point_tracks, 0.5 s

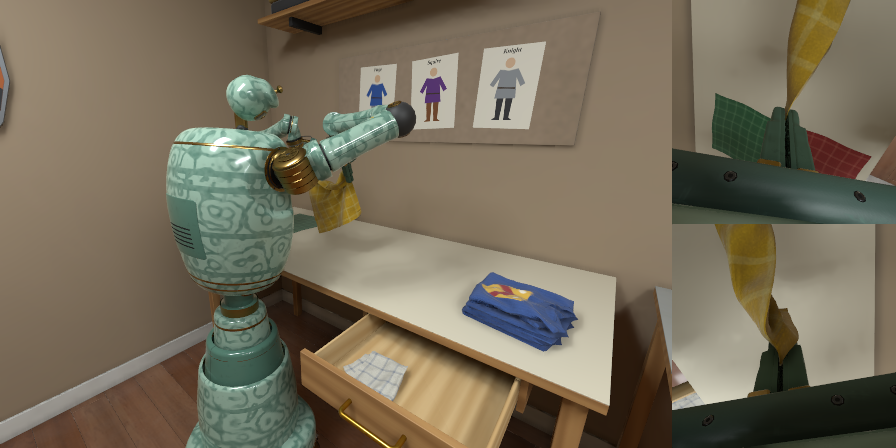R 51 -171 1213, 25 81 54, 62 -56 55, 2. L -129 -217 1364, 25 81 52, -61 55 -57, 2. Base. Camera 1320, -1 -96 -29
0: (341.0, 148.2, 1.149)
1: (346.8, 179.2, 1.207)
2: (350.3, 176.4, 1.219)
10: (295.7, 145.5, 1.301)
11: (303.0, 173.2, 1.358)
12: (306.3, 170.9, 1.370)
base: (0.000, 0.000, 0.000)

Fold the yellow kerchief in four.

0: (340.4, 148.1, 1.148)
1: (346.4, 178.9, 1.206)
2: (349.8, 176.2, 1.218)
10: (295.3, 145.4, 1.300)
11: (302.7, 173.0, 1.357)
12: (305.9, 170.8, 1.369)
base: (-0.054, 0.037, -0.002)
